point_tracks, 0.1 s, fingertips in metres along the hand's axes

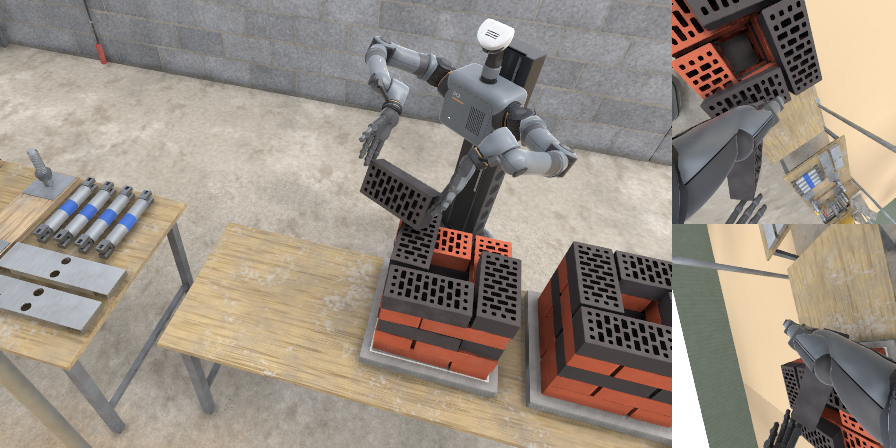R 156 -262 1450, 17 58 -80, -61 69 38, 28, tips 58 103 74, 33 143 97, 6 153 102, -23 155 80. L 259 -115 1324, -100 4 3, -5 -81 -59, 28, tips 58 -103 74, 33 -142 97, 6 -153 101, -23 -152 86. Base. Camera 1455, 5 -69 -72
0: (376.2, 122.1, 1.545)
1: (390.5, 132.0, 1.441)
2: (380.3, 144.0, 1.459)
3 thumb: (0.058, 0.103, 0.074)
4 index: (0.033, 0.143, 0.097)
5 middle: (0.006, 0.153, 0.102)
6 ring: (-0.023, 0.155, 0.080)
10: (469.6, 180.4, 1.320)
11: (427.4, 174.7, 1.309)
12: (426.2, 189.4, 1.338)
13 thumb: (0.058, -0.103, 0.074)
14 index: (0.033, -0.142, 0.097)
15 middle: (0.006, -0.153, 0.101)
16 ring: (-0.023, -0.152, 0.086)
base: (0.000, 0.000, 0.000)

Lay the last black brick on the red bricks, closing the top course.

0: (381.5, 123.2, 1.535)
1: (397.1, 128.4, 1.425)
2: (387.8, 141.5, 1.440)
6 ring: (-0.019, 0.119, 0.116)
10: (465.6, 174.8, 1.329)
11: (424.8, 167.8, 1.308)
12: (422.3, 181.9, 1.340)
14 index: (0.033, -0.142, 0.096)
15 middle: (0.006, -0.152, 0.102)
16 ring: (-0.019, -0.120, 0.116)
base: (0.000, 0.000, 0.113)
